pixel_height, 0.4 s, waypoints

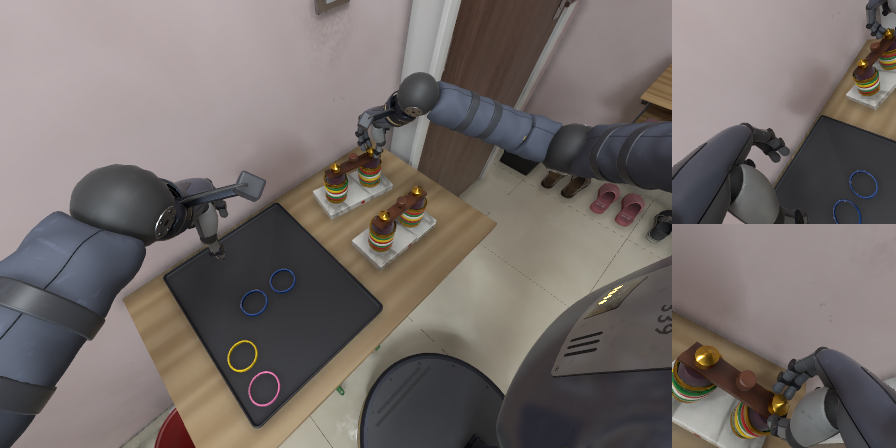R 71 512 585, 0 100 0, -53 0 85, 23, tips 14 26 125, 25 65 125, 6 65 125, -9 42 57, -22 41 52. L -198 393 265, 0 100 0, 27 0 -96, 64, tips 15 -7 124, 24 -86 126, 6 -86 126, -10 -40 66, -21 -38 59. Base. Camera 645, -3 82 57, 100 3 0

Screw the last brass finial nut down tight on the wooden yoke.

R370148134500409500506t501498500i499504500m500503500r499499508l501499506 L218230252500500500499t500500500i500500500m500500500r500500500l501500499 B500500500
